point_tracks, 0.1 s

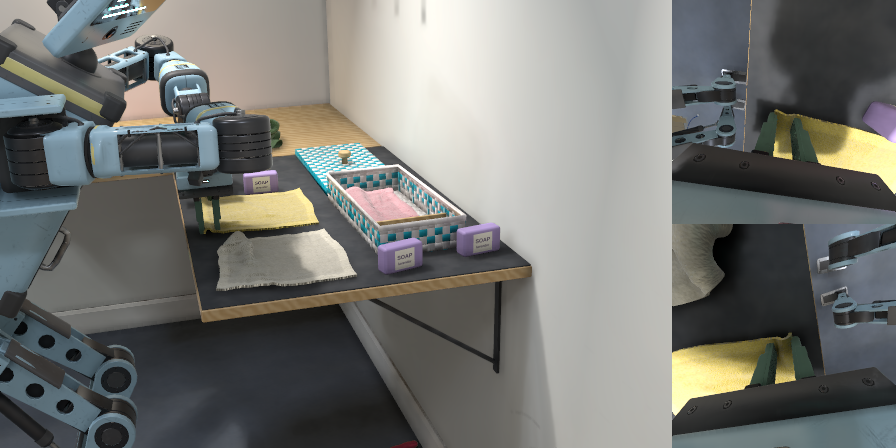R -266 6 1743, 5 94 34, -98 12 -18, 21. L -312 -64 1942, 4 94 33, 98 -10 17, 20. Base. Camera 590, -4 -94 -33
0: (202.5, 170.9, 1.702)
1: (218.2, 224.5, 1.747)
2: (198.7, 226.8, 1.740)
10: (196.7, 146.0, 1.902)
11: (210.4, 195.0, 1.945)
12: (193.2, 196.7, 1.939)
base: (0.000, 0.000, 0.000)

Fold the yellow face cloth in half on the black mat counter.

0: (205.2, 171.7, 1.703)
1: (217.9, 225.7, 1.746)
2: (203.2, 227.3, 1.741)
10: (199.0, 146.3, 1.903)
11: (210.4, 195.4, 1.946)
12: (197.6, 196.7, 1.941)
